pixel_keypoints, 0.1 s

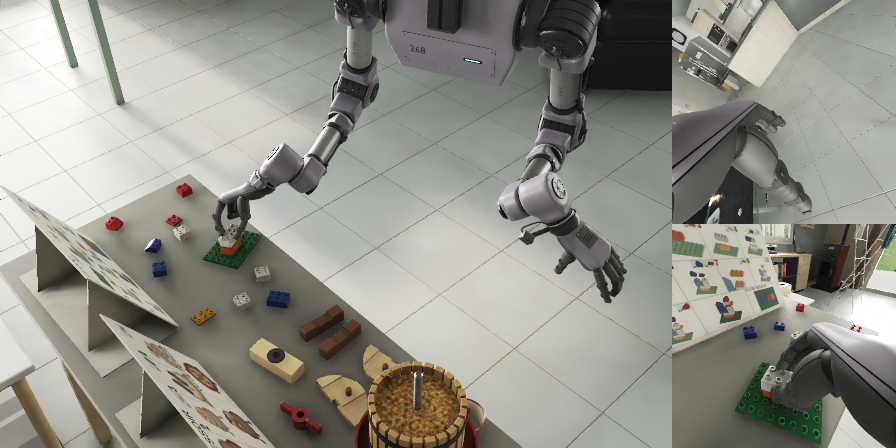R -259 21 1777, -17 97 19, -92 -23 33, 24, tips 15 28 124, 22 65 125, 5 68 125, -12 43 56, -28 40 51. L 515 120 1516, 20 66 72, -72 -40 56, 96, tips 15 12 123, 26 -105 124, 5 -106 125, -16 -106 122, -40 -102 103. Base. Camera 1212, -5 -76 -65

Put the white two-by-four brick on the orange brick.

R402440500399513502389509499t501519494i500493498m500488495r500499501l500500500 L748530500
